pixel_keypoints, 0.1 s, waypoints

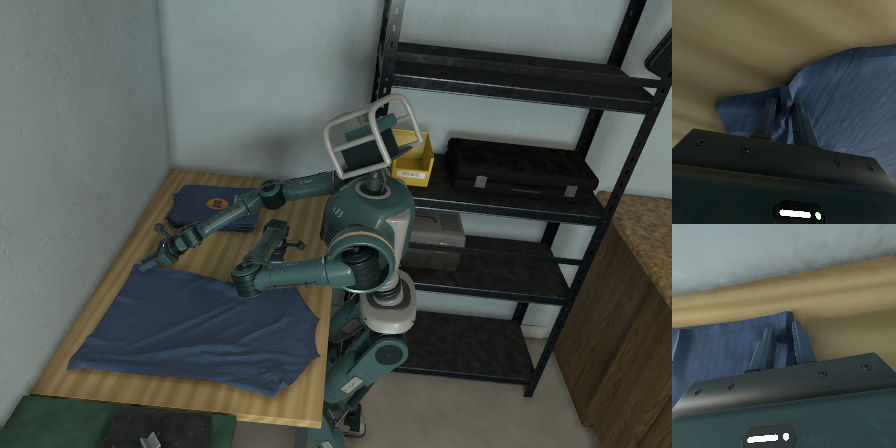R -653 139 1864, -85 46 27, -4 -56 83, 23. L -209 189 1870, -10 83 55, 9 56 -82, 23. Base. Camera 2025, 9 -83 -55

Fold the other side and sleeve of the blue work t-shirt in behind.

R336538499308565502311556497 L440541499438588501438579497 B500500500
